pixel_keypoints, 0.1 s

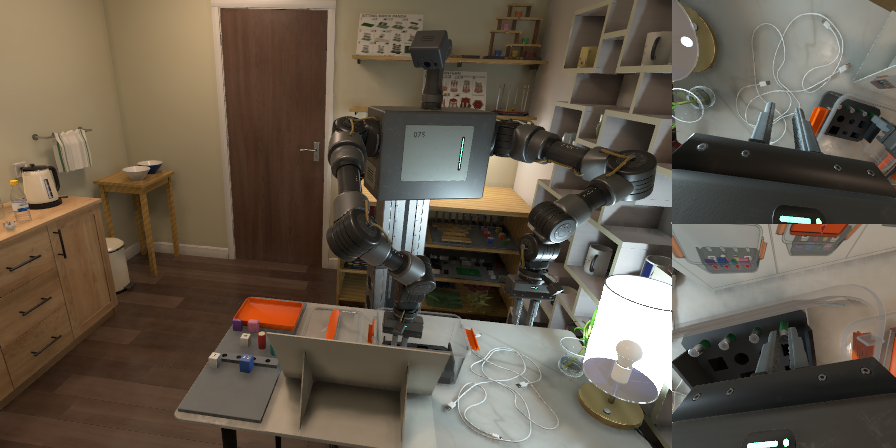R 180 380 1168, -11 95 30, -99 -14 7, 13. L 502 259 1068, -7 96 27, -100 -8 3, 26. Base. Camera 838, 3 -93 -36

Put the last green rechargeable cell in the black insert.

R564640495562693499556692499 L693580500 B500500500
